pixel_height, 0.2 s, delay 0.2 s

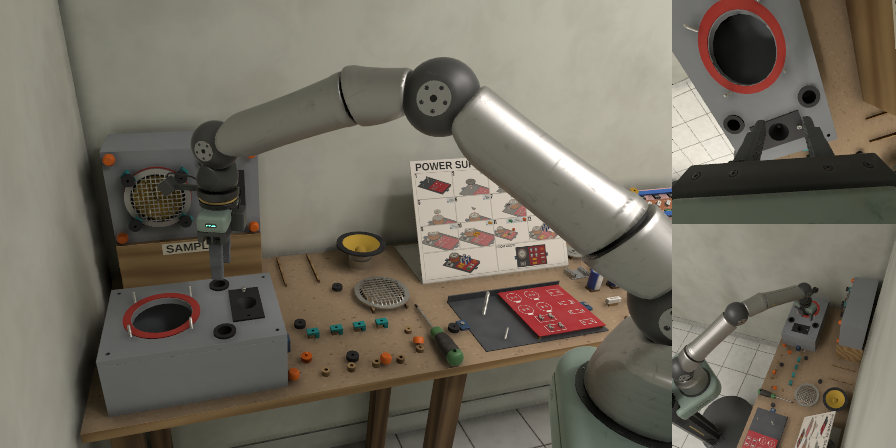R -189 474 767, -3 100 0, 1 0 100, 47. Base. Camera 670, 2 45 89, 100 -4 0

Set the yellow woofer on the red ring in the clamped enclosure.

R260242200501506501521 B500500500
